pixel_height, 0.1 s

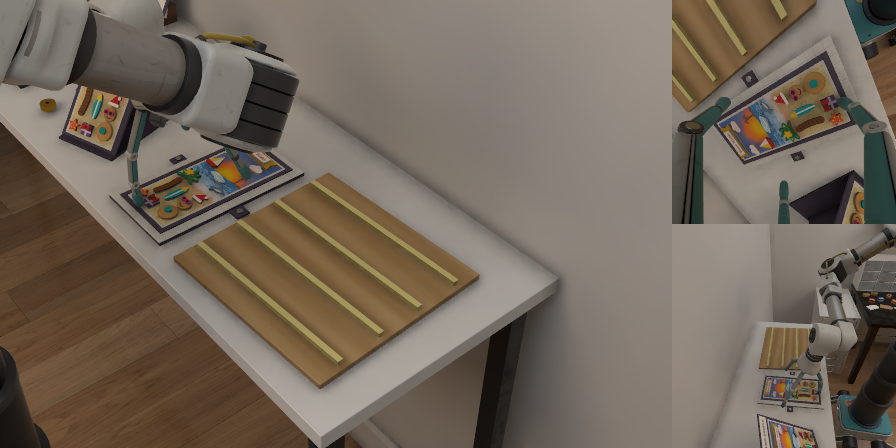R -226 881 1178, 18 97 14, -93 12 36, 175, tips 0 -96 200, 83 48 200, -83 48 200. Base. Camera 925, 0 65 76, 100 0 0

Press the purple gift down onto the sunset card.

R189163045i500500500m500500500 B500500500
